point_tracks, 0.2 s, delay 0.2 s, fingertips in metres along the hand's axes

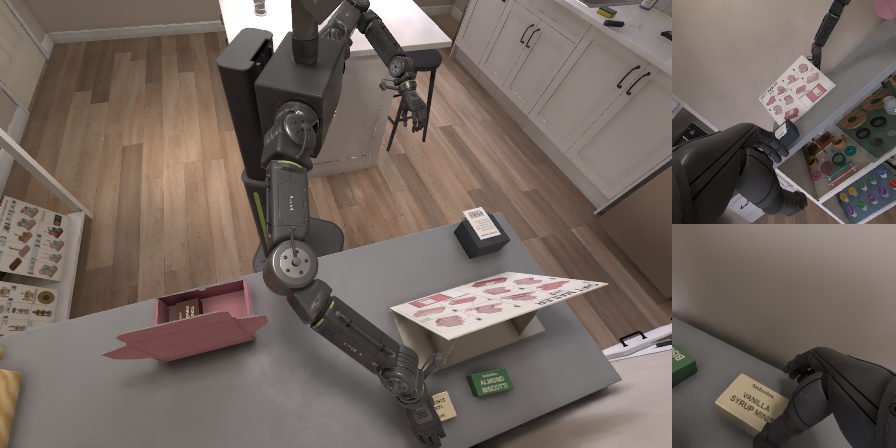R 218 433 690, 30 43 85, 29 81 -51, 77, tips 13 -5 105, 17 84 105, 3 84 106, -11 84 102, -23 84 88. L 268 -352 1084, 8 78 62, -38 -55 74, 47, tips 13 -10 105, 18 -69 105, 3 -69 105, -10 -70 102, -23 -71 92. Base. Camera 1689, 7 -55 -84
0: (428.0, 418.3, 0.587)
1: (420.6, 388.6, 0.714)
2: (439.8, 436.2, 0.665)
3 thumb: (0.013, -0.005, 0.105)
4 index: (0.017, 0.084, 0.105)
5 middle: (0.003, 0.084, 0.106)
6 ring: (-0.011, 0.084, 0.102)
7 little: (-0.023, 0.084, 0.088)
10: (411.9, 90.5, 1.010)
11: (404.2, 122.6, 1.109)
12: (414.5, 128.4, 1.060)
13 thumb: (0.013, -0.010, 0.105)
14 index: (0.018, -0.069, 0.105)
15 middle: (0.003, -0.069, 0.105)
16 ring: (-0.010, -0.070, 0.102)
17 little: (-0.023, -0.071, 0.092)
base: (0.000, 0.000, 0.000)

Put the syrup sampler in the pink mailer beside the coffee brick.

0: (431.9, 415.2, 0.622)
1: (424.6, 387.9, 0.749)
2: (442.2, 433.5, 0.699)
7 little: (-0.023, 0.085, 0.087)
10: (412.0, 90.5, 1.010)
11: (404.3, 122.7, 1.109)
12: (414.6, 128.5, 1.060)
13 thumb: (0.013, -0.009, 0.105)
14 index: (0.018, -0.070, 0.105)
17 little: (-0.023, -0.072, 0.092)
